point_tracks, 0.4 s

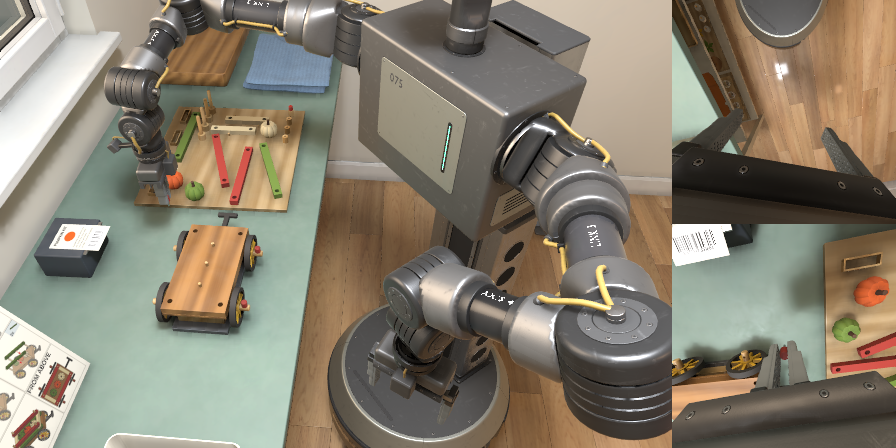R -396 -63 1278, 0 70 71, 0 -71 70, 12. L 114 273 877, 0 69 72, 84 39 -37, 110. Base. Camera 1761, 0 -69 -72
0: (151.1, 154.6, 1.192)
1: (162.0, 200.2, 1.267)
2: (164.9, 190.9, 1.289)
10: (414.7, 355.4, 0.791)
11: (444.6, 416.0, 0.853)
12: (371.4, 374.8, 0.902)
base: (0.000, 0.000, 0.000)

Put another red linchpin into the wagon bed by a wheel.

0: (147.0, 166.6, 1.156)
1: (159.0, 211.1, 1.235)
2: (161.1, 204.8, 1.249)
10: (415.1, 356.0, 0.790)
11: (444.9, 416.6, 0.853)
12: (371.7, 375.3, 0.901)
base: (0.000, 0.000, -0.001)
